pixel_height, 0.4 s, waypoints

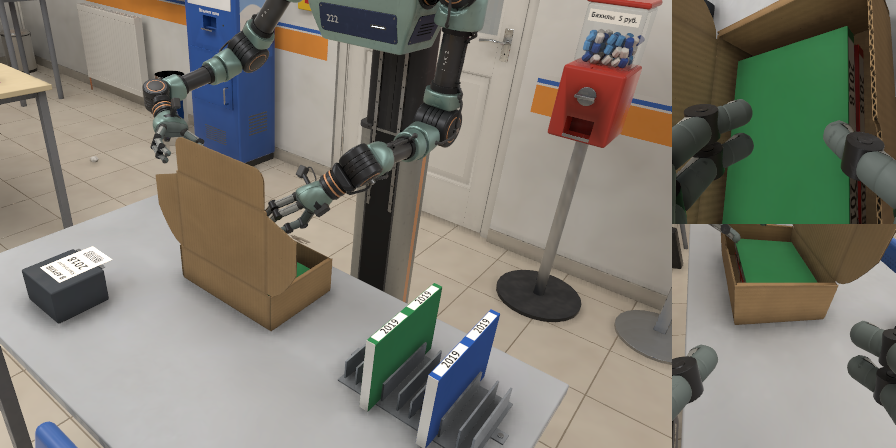R -352 556 1293, 47 38 -80, -79 -23 -58, 81, tips 0 -50 146, 12 48 147, -12 48 147. L -103 606 1041, -76 64 -4, 49 62 61, 43, tips 0 33 145, 12 -27 146, -12 -26 147. Base. Camera 732, 3 49 87, 100 -6 0

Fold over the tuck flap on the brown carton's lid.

R181141231489478524507t500497499i500504500m500504500 L277202189499513503496t500496501i500500500m500500499 B500500500
